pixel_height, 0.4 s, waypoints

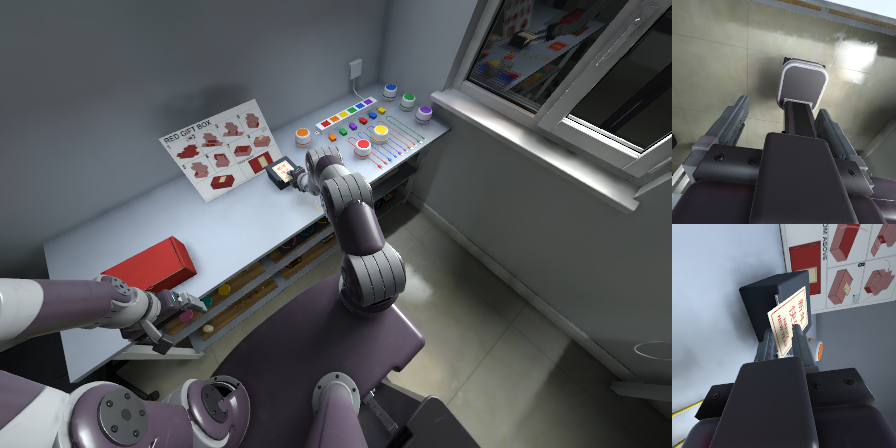R -198 790 710, -56 50 66, -32 -87 38, 24. L -375 601 77, 0 100 0, 78 0 63, 94. Base. Camera 874, 0 86 50, 100 0 0

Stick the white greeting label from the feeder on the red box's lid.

R291174089501500500476 L179321273500500500500 B500500500
